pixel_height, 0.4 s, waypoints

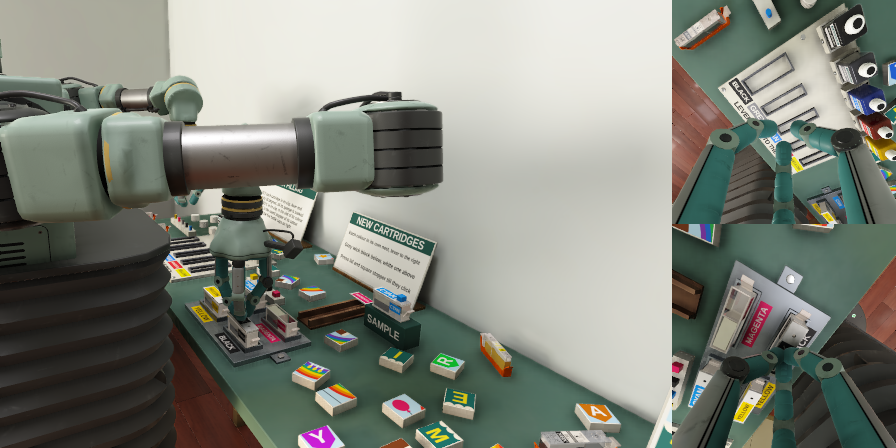R -129 330 693, 0 100 0, -83 0 -55, 0, tips 0 -8 147, 6 3 148, -7 4 147. L -346 261 1131, 0 100 0, 83 0 55, 17, tips 0 16 147, 14 -8 147, -14 -9 146. Base. Camera 390, 1 26 97, 100 -5 0

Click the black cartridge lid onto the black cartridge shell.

R241316047500499501500t500505498i493496497m506497497 L185198129500500500501t500500500i500500499m500501499 B500500500
